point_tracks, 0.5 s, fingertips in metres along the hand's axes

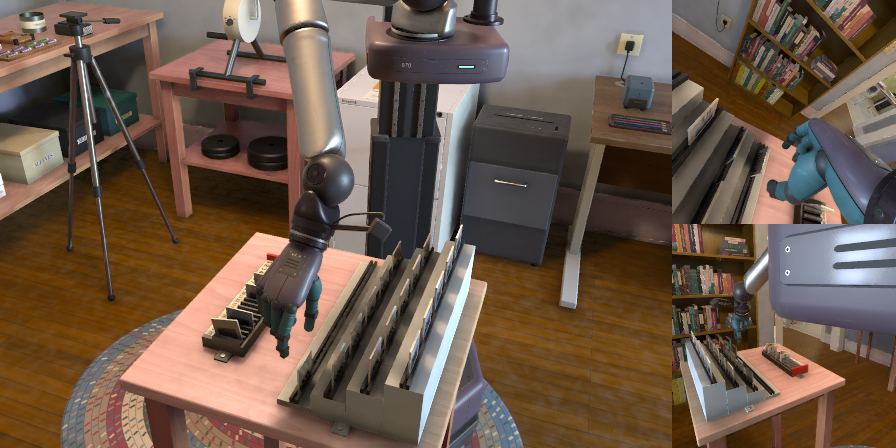R -58 167 945, -2 86 52, -50 44 -75, 34, tips 15 13 124, 15 80 126, 6 43 74, -10 40 66, -21 39 60. Base. Camera 720, 2 -86 -51
0: (294.4, 269.2, 0.883)
1: (305.3, 325.4, 0.965)
2: (285.6, 346.1, 0.925)
3 thumb: (0.015, 0.013, 0.124)
4 index: (0.015, 0.080, 0.126)
5 middle: (0.006, 0.043, 0.074)
6 ring: (-0.010, 0.040, 0.066)
7 little: (-0.021, 0.039, 0.060)
base: (0.000, 0.000, 0.000)

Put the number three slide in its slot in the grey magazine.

0: (302.1, 278.4, 0.876)
1: (310.2, 334.0, 0.959)
2: (295.7, 356.8, 0.916)
4 index: (0.015, 0.080, 0.125)
7 little: (-0.021, 0.039, 0.059)
